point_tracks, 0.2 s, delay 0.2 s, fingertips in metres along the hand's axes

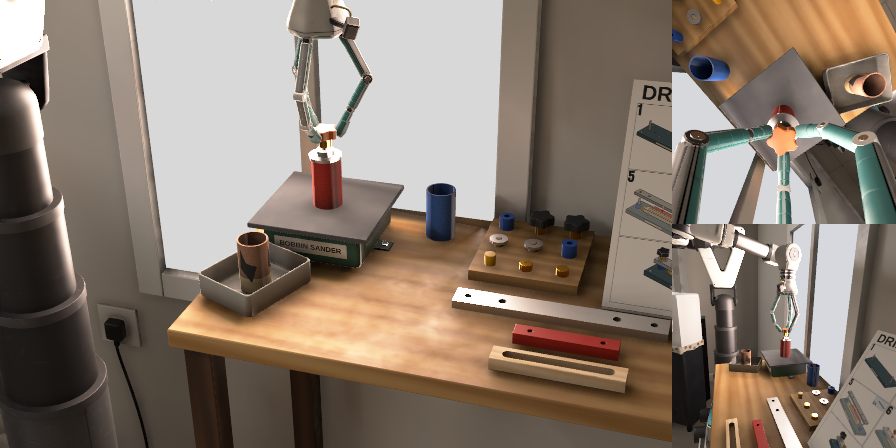R -18 -133 1521, 4 88 47, -100 6 -3, 29, tips 0 -22 199, 18 10 199, -17 10 199. Camera 777, -3 -88 -47
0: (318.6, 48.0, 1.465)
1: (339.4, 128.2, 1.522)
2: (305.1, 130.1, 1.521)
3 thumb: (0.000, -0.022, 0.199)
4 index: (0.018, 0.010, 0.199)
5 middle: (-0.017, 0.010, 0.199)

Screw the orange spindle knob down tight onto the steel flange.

0: (319.2, 48.7, 1.465)
1: (329.1, 133.6, 1.509)
2: (316.7, 126.0, 1.534)
3 thumb: (0.000, -0.007, 0.194)
4 index: (0.001, -0.003, 0.192)
5 middle: (-0.001, -0.005, 0.192)
